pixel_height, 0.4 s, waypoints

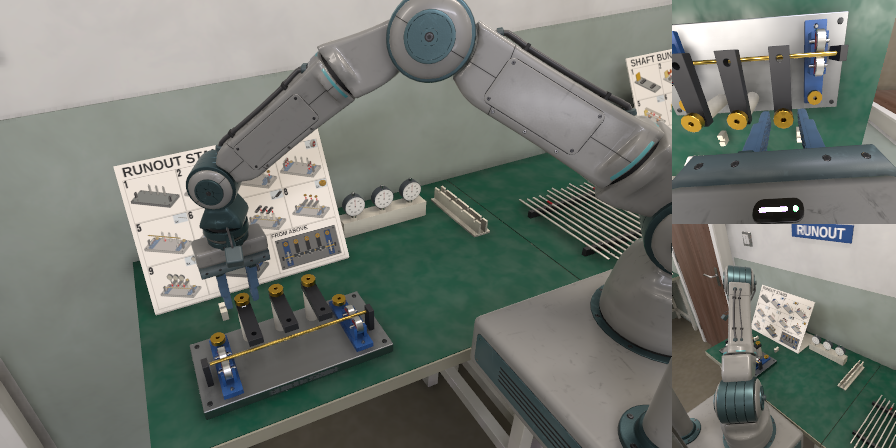R -194 549 631, 0 100 0, -91 0 -40, 34. Base. Camera 668, -3 55 84, 100 6 0

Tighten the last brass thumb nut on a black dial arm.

R240295119500388500500 B500500500
